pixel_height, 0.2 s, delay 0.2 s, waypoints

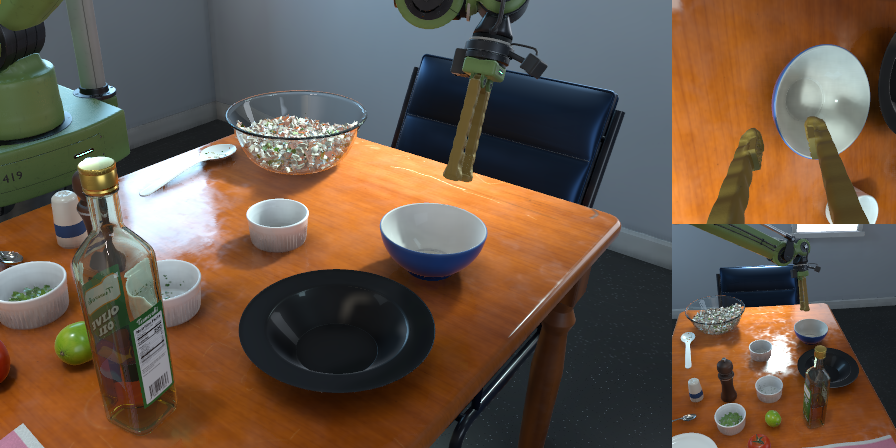R 184 401 883, -21 91 -35, -46 -41 -79, 40. Camera 523, 0 49 87, 100 0 0

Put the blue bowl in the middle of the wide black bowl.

R460172115501500500500
